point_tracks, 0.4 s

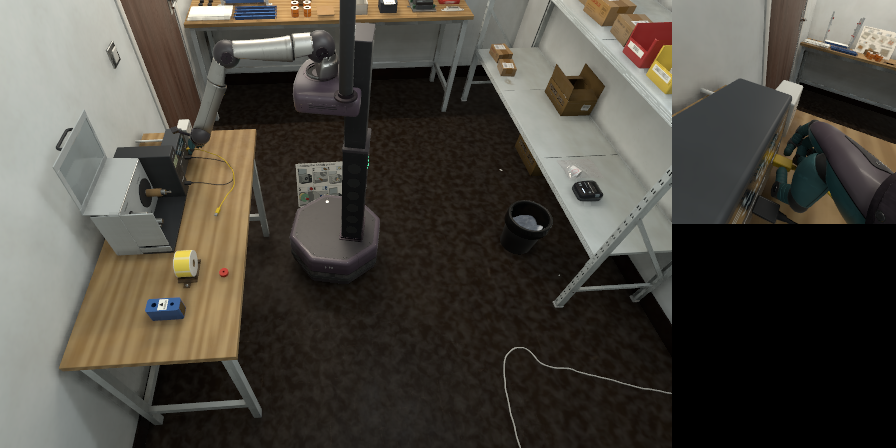R -676 -341 1895, -44 59 68, -10 -79 61, 9, tips 18 30 106, 17 64 108, 6 44 74, -10 40 66, -22 39 59. Base. Camera 2115, 0 -63 -77
0: (194.7, 130.4, 1.813)
1: (189.1, 151.7, 1.886)
2: (189.8, 147.5, 1.903)
3: (0.018, 0.030, 0.106)
4: (0.017, 0.064, 0.108)
5: (0.006, 0.044, 0.074)
6: (-0.010, 0.040, 0.066)
7: (-0.022, 0.039, 0.059)
base: (0.000, 0.000, 0.000)

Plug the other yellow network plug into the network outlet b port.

0: (197.0, 122.3, 1.775)
1: (191.2, 145.0, 1.845)
2: (191.9, 139.7, 1.868)
3: (0.017, 0.025, 0.106)
4: (0.016, 0.069, 0.107)
7: (-0.021, 0.039, 0.059)
